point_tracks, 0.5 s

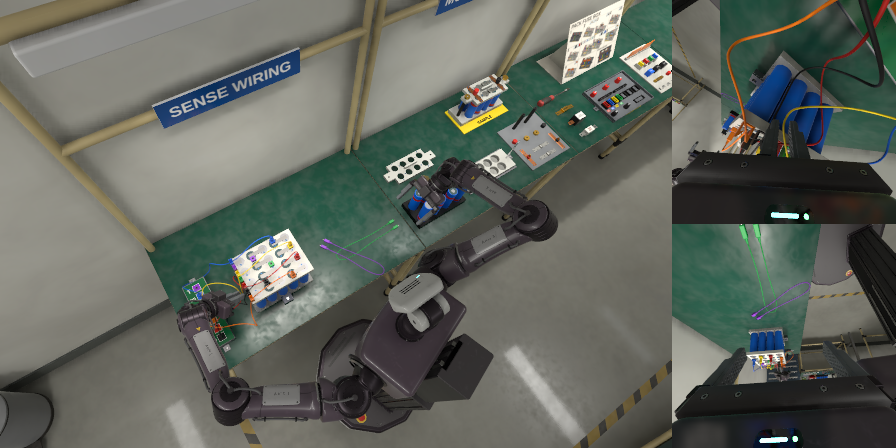R 267 -54 1453, -62 62 49, 53 78 -32, 110. L -345 255 1426, 52 -17 84, -84 -29 46, 14. Base. Camera 1560, 7 -42 -91
0: (433.3, 186.0, 1.394)
1: (398.4, 194.3, 1.474)
2: (419.7, 222.1, 1.432)
10: (211.3, 306.5, 1.326)
11: (234.3, 293.1, 1.434)
12: (241.1, 296.7, 1.418)
base: (0.000, 0.000, 0.000)

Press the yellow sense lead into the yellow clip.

0: (433.3, 186.1, 1.394)
1: (398.4, 194.4, 1.474)
2: (419.6, 222.2, 1.432)
10: (215.1, 305.2, 1.339)
11: (237.9, 292.1, 1.446)
12: (243.9, 295.2, 1.433)
base: (0.000, 0.000, 0.001)
